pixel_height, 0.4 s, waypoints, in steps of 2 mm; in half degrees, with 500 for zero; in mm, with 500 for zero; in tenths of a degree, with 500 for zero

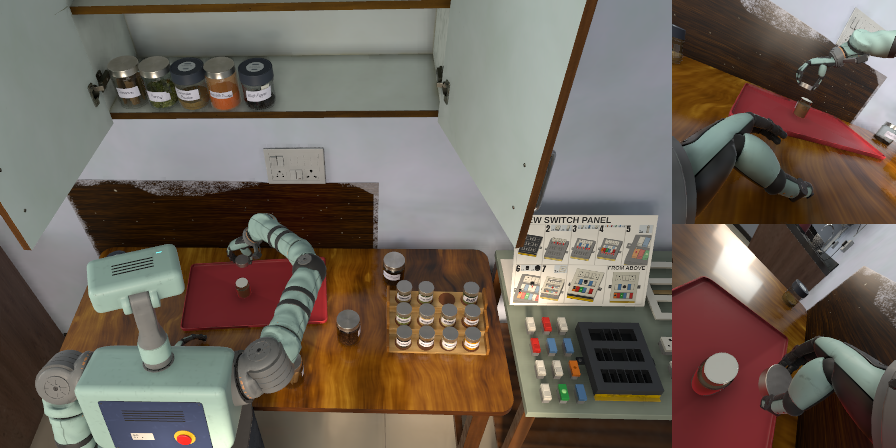R -367 1444 1209, 0 100 1, -97 0 25, 39, tips 13 11 104, 18 63 105, 3 64 105. L -461 1519 924, 92 34 21, 22 0 -97, 66, tips 13 0 104, 18 -78 105, 4 -79 105. Base. Camera 2267, -3 73 69, 100 4 0

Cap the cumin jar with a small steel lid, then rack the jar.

R238270419499438500485t501523495i499484496m500491498 L203348374500500500501t500500500i500500500m500500500 B500500500
